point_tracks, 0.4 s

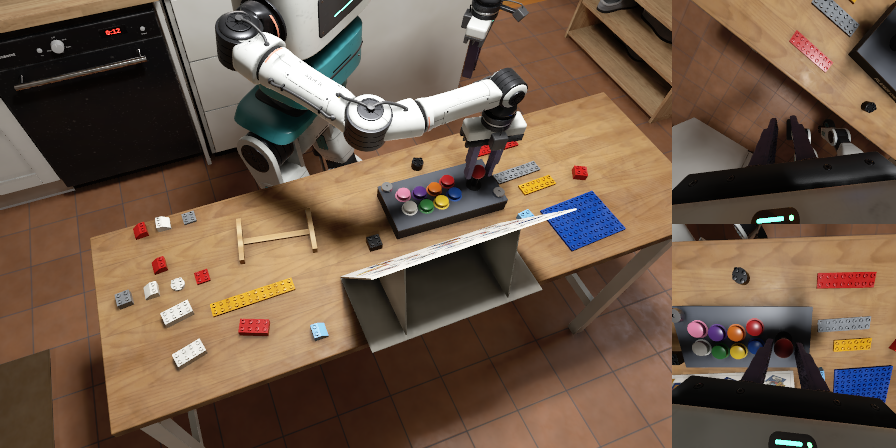R 345 -128 1223, 1 56 83, 99 -15 8, 41. L 356 -413 1346, 1 55 83, -42 76 -50, 24. Base. Camera 1046, -1 -55 -83
0: (489.5, 135.4, 1.123)
1: (465.4, 171.9, 1.221)
2: (489.6, 168.4, 1.226)
10: (478.9, 28.8, 1.246)
11: (466.1, 73.1, 1.335)
12: (470.9, 63.2, 1.357)
base: (0.000, 0.000, 0.000)

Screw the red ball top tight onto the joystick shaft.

0: (489.8, 135.4, 1.124)
1: (472.7, 178.6, 1.209)
2: (482.2, 161.8, 1.238)
